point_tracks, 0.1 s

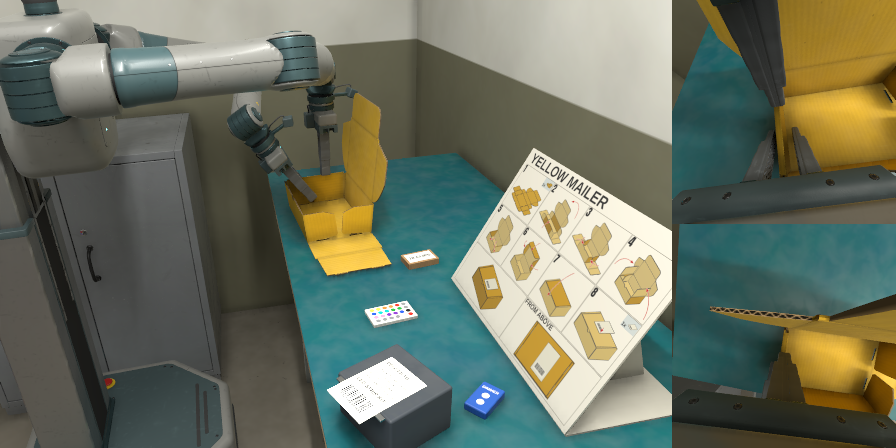R -29 -143 1490, 5 90 44, 26 41 -87, 0. L -71 -82 1506, 59 64 49, 27 42 -87, 30. Base. Camera 612, -5 -90 -44
0: (321.7, 125.1, 1.438)
1: (323.3, 167.9, 1.499)
2: (325.1, 170.4, 1.482)
10: (280.1, 161.0, 1.448)
11: (310.6, 195.8, 1.485)
12: (306.5, 188.9, 1.528)
base: (0.000, 0.000, 0.000)

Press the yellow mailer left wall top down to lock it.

0: (322.4, 124.7, 1.432)
1: (323.9, 167.8, 1.492)
2: (325.8, 170.2, 1.475)
10: (281.0, 161.2, 1.449)
11: (311.4, 195.9, 1.486)
12: (307.3, 189.1, 1.529)
